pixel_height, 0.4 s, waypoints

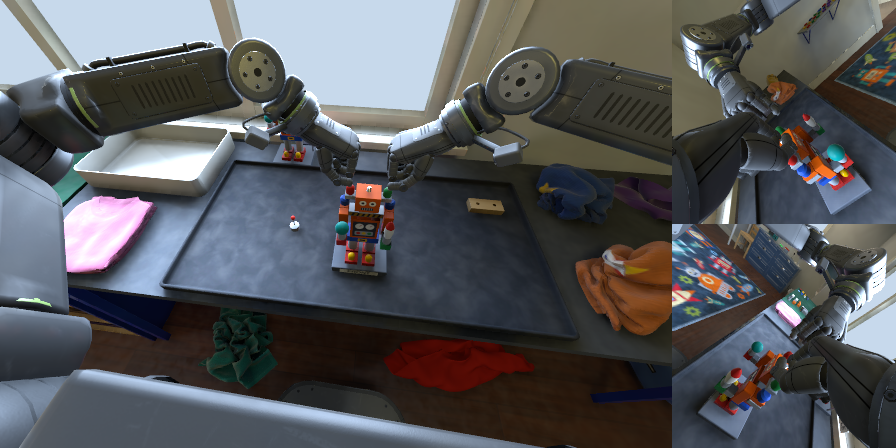R 106 301 316, -9 100 1, -99 -9 12, 0, tips 30 55 86, 17 35 53, 4 33 54, -8 31 50, -18 32 46. L 10 301 328, 9 100 -1, -99 9 11, 0, tips 29 -55 86, 17 -35 53, 4 -34 54, -8 -31 50, -19 -31 46. Base. Camera 555, 0 79 61, 100 0 0

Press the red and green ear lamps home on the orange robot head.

R394199220t500500500i500500500m500500501r500500500l500500501 L340194221499500500500t500500499m500500500r500500500l500501500 B500500500
